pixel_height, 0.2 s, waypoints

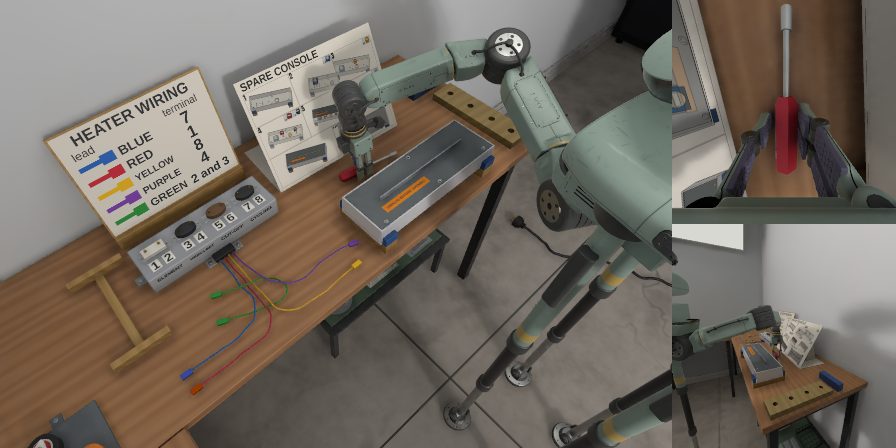R 47 936 874, 13 99 8, 50 1 -87, 32. Base. Camera 960, -2 81 59, 100 2 0

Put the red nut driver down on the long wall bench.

R359165024501500499511 B500500500
